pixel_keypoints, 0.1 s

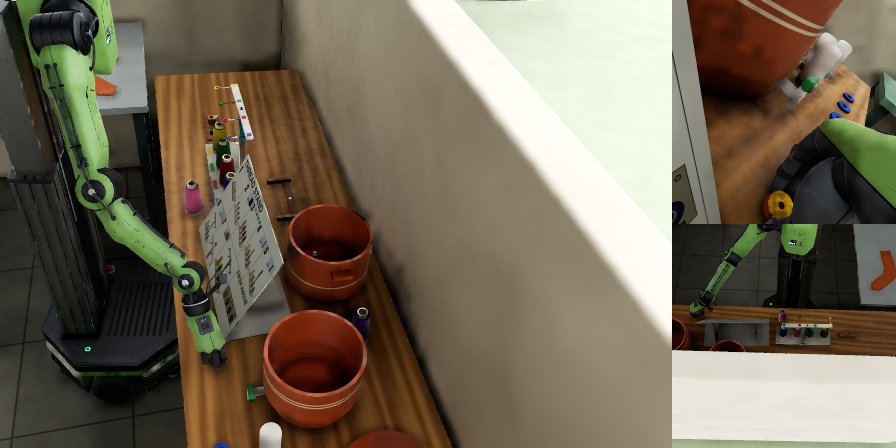R -300 329 1509, -9 72 69, 46 64 -61, 23, tips 14 25 125, 23 63 125, 7 62 126, -10 41 66. Camera 1316, 9 -72 -69

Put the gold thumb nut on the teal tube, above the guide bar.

R375654499376691496380704502t501503499i500497500m499501500r500500499
